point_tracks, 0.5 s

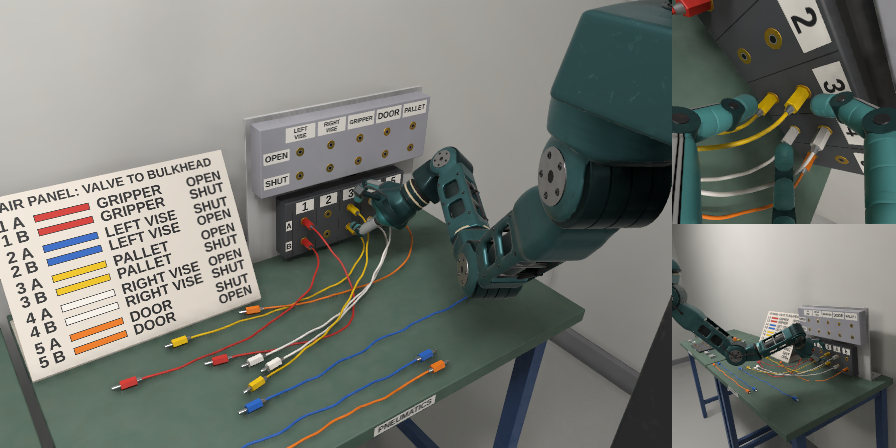R 62 -21 1307, -50 15 85, 56 -70 45, 52, tips 0 -34 152, 30 17 153, -30 17 153. Base. Camera 739, 5 -86 -50
0: (396.3, 203.3, 1.205)
1: (354.5, 224.8, 1.291)
2: (372.6, 201.7, 1.323)
3: (0.000, -0.034, 0.152)
4: (0.030, 0.017, 0.153)
5: (-0.030, 0.017, 0.153)
base: (0.000, 0.000, 0.000)

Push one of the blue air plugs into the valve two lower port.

0: (418.7, 211.0, 1.129)
1: (381.5, 228.5, 1.234)
2: (407.5, 207.4, 1.254)
3: (0.000, -0.035, 0.152)
4: (0.030, 0.018, 0.153)
5: (-0.030, 0.018, 0.153)
